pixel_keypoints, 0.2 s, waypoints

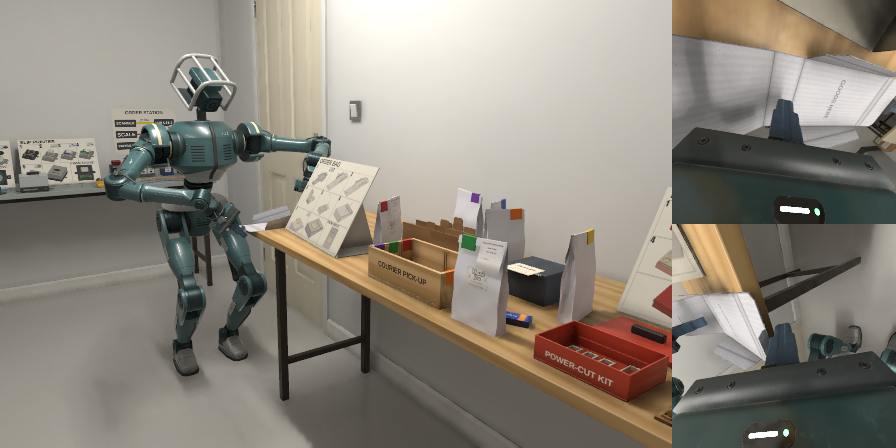R -348 39 1859, 60 60 53, -59 78 -21, 0. L -127 -50 1987, -21 97 8, -82 -14 -56, 0. Base. Camera 435, 0 -97 -22

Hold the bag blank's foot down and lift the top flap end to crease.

R384485500409511500405517500 L474436500465479500470481500 B500500500
